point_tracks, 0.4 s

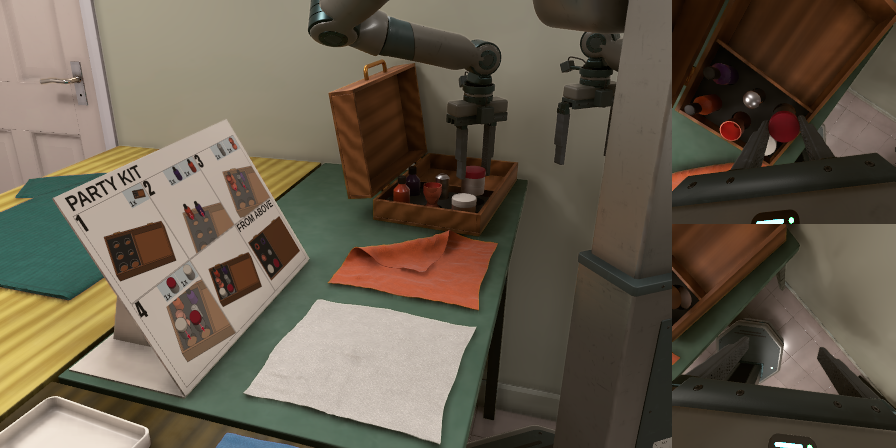R 584 -161 1428, 3 92 39, 95 -15 28, 128. L 320 -122 1416, 3 92 39, 95 -15 28, 53. Base. Camera 558, -3 -92 -39
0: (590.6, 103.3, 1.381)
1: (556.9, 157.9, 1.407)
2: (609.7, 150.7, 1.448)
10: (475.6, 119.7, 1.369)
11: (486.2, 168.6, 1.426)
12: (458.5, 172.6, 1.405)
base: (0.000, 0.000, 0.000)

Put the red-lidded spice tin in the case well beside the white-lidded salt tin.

0: (590.6, 103.3, 1.381)
1: (556.9, 158.0, 1.407)
2: (609.7, 150.6, 1.448)
10: (474.9, 131.2, 1.380)
11: (483.2, 179.5, 1.436)
12: (460.3, 182.9, 1.419)
